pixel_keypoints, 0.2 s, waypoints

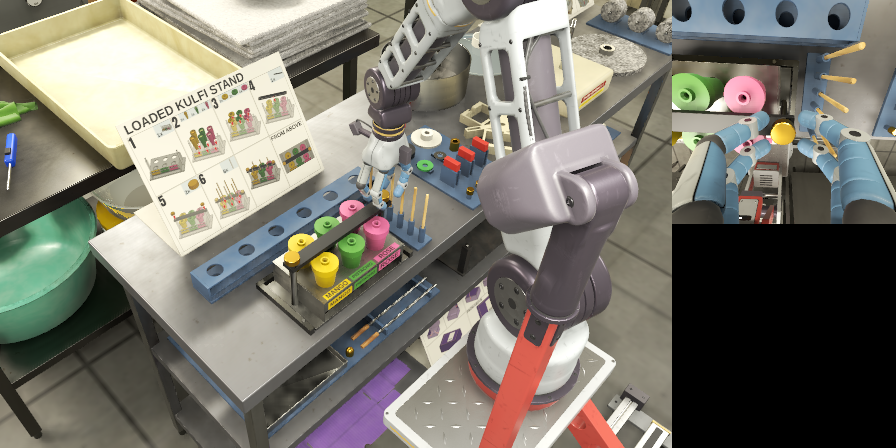R 95 -63 1267, -1 72 70, 66 -52 54, 31, tips 19 -24 147, 18 24 147, -18 24 147, -18 -24 147. Camera 992, 0 -71 -70

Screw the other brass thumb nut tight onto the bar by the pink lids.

R550381500544463499548442501t500504500i500496500m500495500r500505500
